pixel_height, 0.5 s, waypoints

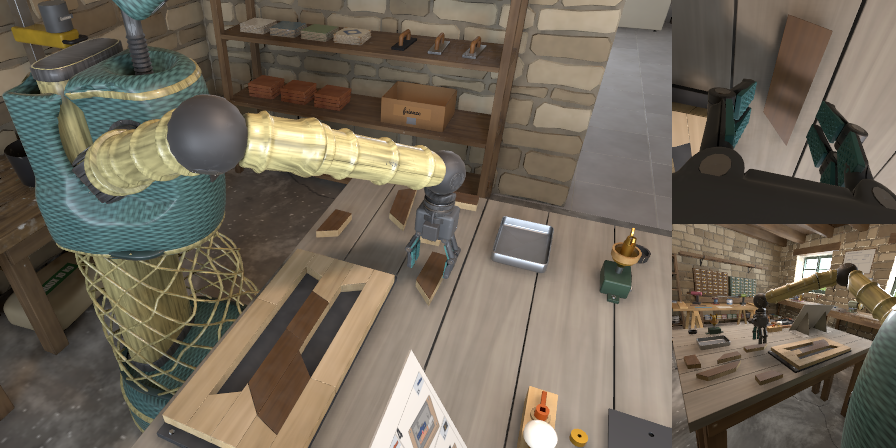R 204 734 877, -1 100 0, 89 1 -46, 71. Camera 800, -1 58 81, 100 1 0

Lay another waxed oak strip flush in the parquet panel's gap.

R431268036501500498500
